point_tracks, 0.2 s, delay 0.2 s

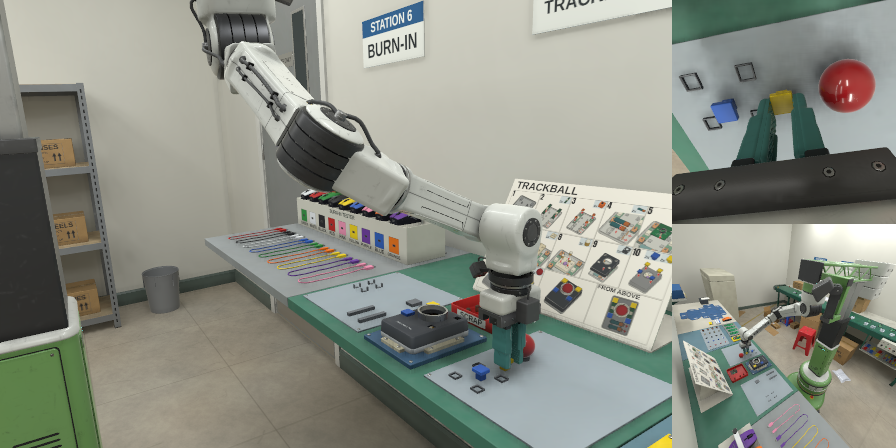R 293 226 822, 5 97 22, 86 -15 48, 20. Base. Camera 440, -5 -97 -22
0: (509.4, 289.0, 0.796)
1: (499.3, 359.1, 0.813)
2: (515.4, 352.5, 0.832)
base: (0.000, 0.000, 0.000)

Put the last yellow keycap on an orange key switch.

0: (508.1, 275.1, 0.795)
1: (500.4, 344.9, 0.814)
2: (512.5, 340.2, 0.828)
